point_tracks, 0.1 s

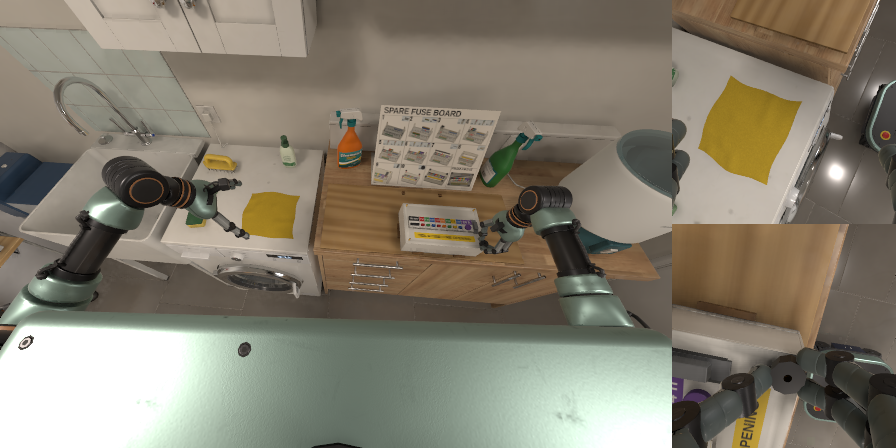R 482 59 725, -1 49 87, 18 86 -48, 15, tips 0 -16 145, 12 17 146, -12 16 146. L -259 -40 598, 33 13 93, 29 93 -24, 126, tips 0 75 145, 12 -74 147, -12 -74 147. Base. Camera 760, 0 -49 -87
0: (509.1, 223.4, 0.620)
1: (481.1, 236.5, 0.734)
2: (486.4, 246.2, 0.717)
3: (0.000, -0.016, 0.145)
4: (0.012, 0.017, 0.146)
5: (-0.012, 0.016, 0.146)
10: (197.1, 197.3, 0.486)
11: (243.2, 233.7, 0.581)
12: (232.9, 183.8, 0.615)
13: (0.000, 0.075, 0.145)
14: (0.012, -0.074, 0.147)
15: (-0.012, -0.074, 0.147)
base: (0.000, 0.000, 0.000)

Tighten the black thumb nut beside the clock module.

0: (509.1, 223.9, 0.620)
1: (479.7, 236.8, 0.733)
2: (487.5, 246.3, 0.717)
3: (0.000, -0.017, 0.145)
4: (0.012, 0.019, 0.146)
5: (-0.012, 0.018, 0.146)
10: (197.0, 197.3, 0.486)
11: (243.2, 233.7, 0.581)
12: (232.8, 183.8, 0.615)
